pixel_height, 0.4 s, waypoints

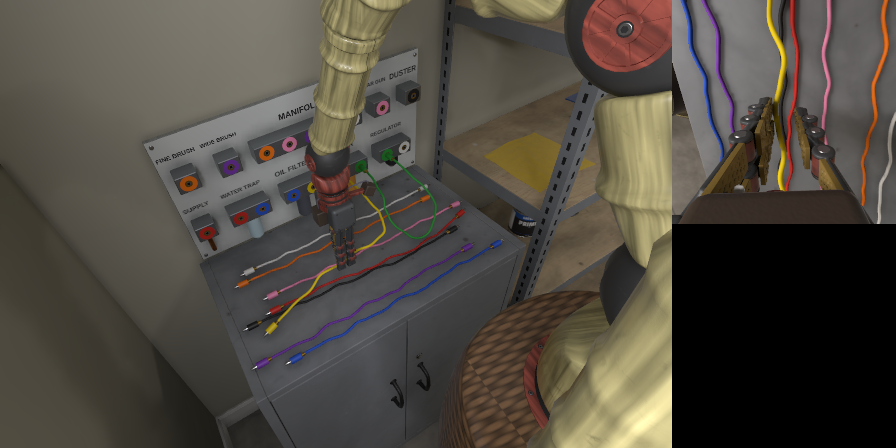R -64 680 614, -1 100 -1, -46 1 89, 23. Base. Camera 781, -8 68 73, 99 11 0

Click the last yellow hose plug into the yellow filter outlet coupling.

R286292094501473499500 B500500500
